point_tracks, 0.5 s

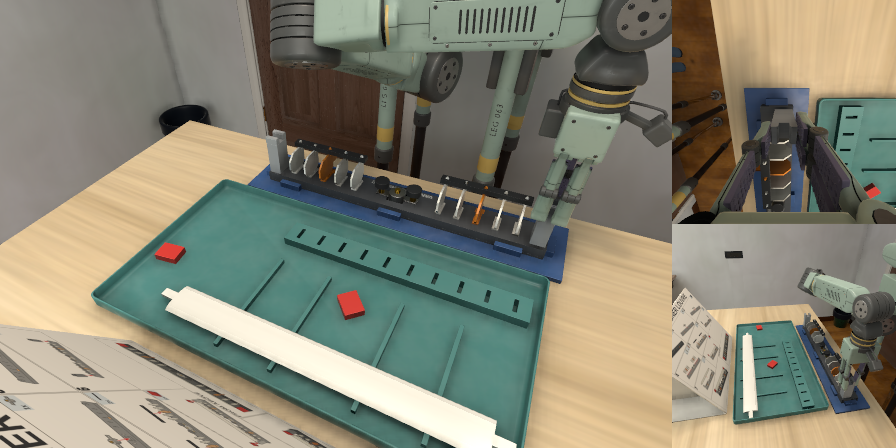R 298 -30 571, 2 74 67, -45 60 -66, 29. Base. Camera 468, -2 -74 -67
0: (585.8, 121.8, 0.491)
1: (554.6, 191.4, 0.587)
2: (550.8, 211.8, 0.555)
base: (0.000, 0.000, 0.000)

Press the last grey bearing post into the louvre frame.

0: (582.2, 130.7, 0.499)
1: (551.6, 199.8, 0.592)
2: (548.4, 216.4, 0.566)
